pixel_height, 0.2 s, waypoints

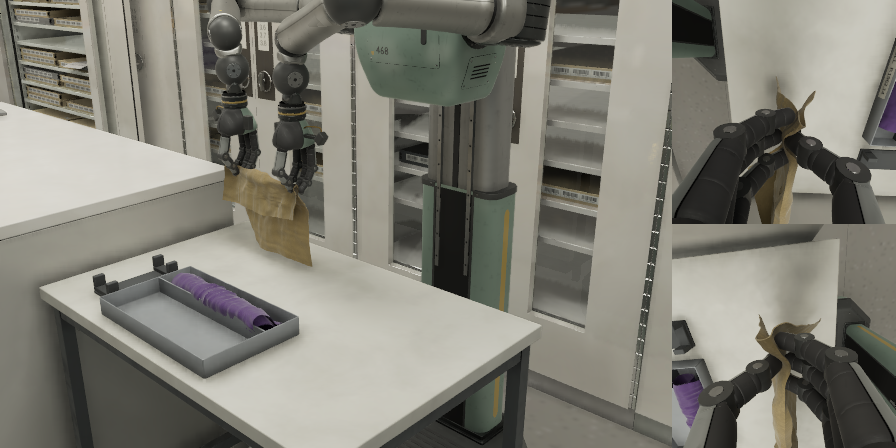R -240 468 1694, 0 100 0, 73 0 69, 0, tips 0 -10 144, 23 1 144, 0 7 147, -23 1 145. L -100 467 1545, -1 100 0, -72 0 -69, 0, tips 0 10 143, 23 1 145, 0 -8 146, -23 2 146. Base. Camera 662, -1 34 94, 100 2 0

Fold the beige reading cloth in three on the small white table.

R238159213501500500500t500506497i500500500m500494498r500499499 L294175214500500499499t500496499i500501500m500505498r500503499 B500500500
